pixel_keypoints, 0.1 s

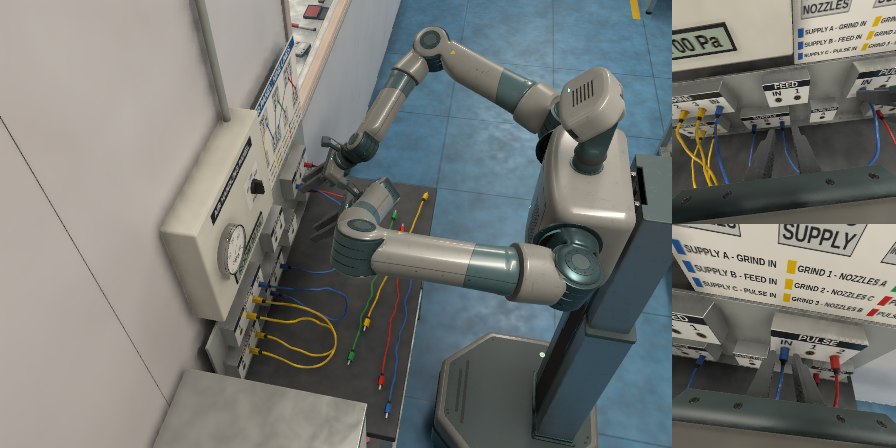R -94 -121 1852, -66 37 66, 21 -75 63, 30. L -53 25 1684, -66 38 64, 19 -74 64, 30. Base. Camera 1515, -4 -66 -75

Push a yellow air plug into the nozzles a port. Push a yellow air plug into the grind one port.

R502407492475439494479422494 L510491498481512493480532492 B500500500
